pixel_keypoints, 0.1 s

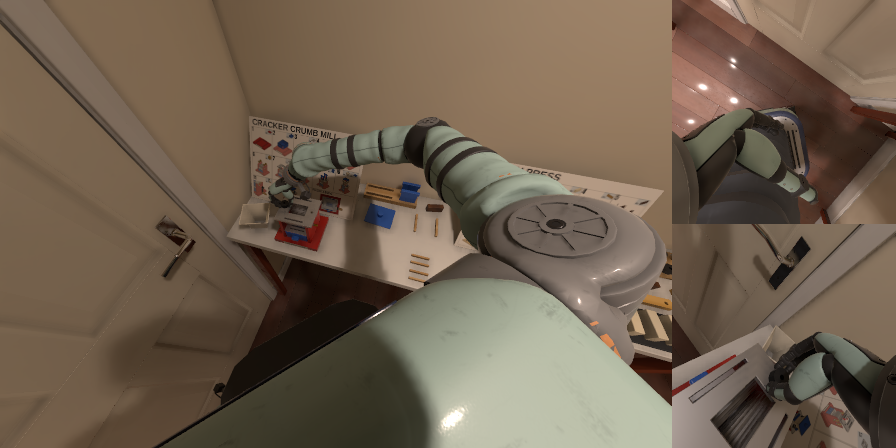R -167 -63 717, 2 54 84, -100 -4 6, 18, tips 13 23 104, 18 52 105, 3 54 105. L -261 527 785, 34 -39 85, 25 -84 -49, 81, tips 13 10 103, 18 -89 104, 3 -90 105. Base. Head -29 57. Camera 1563, 0 -54 -84

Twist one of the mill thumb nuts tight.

R438429501450472498444468502t501513497i499491497m501492498 L401779501t500500500 B500500500
